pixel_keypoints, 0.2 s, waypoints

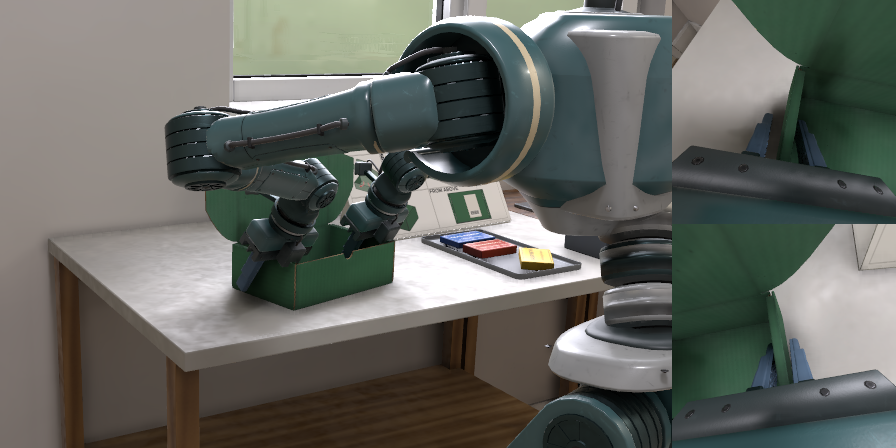R 27 56 1632, -41 70 58, 69 -17 70, 17. L -131 90 1478, -46 72 53, 70 -7 71, 32. Base. Camera 465, 3 -97 -23

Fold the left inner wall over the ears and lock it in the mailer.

R546465500504540496524532503 L450495497431567502404575499 B500500500
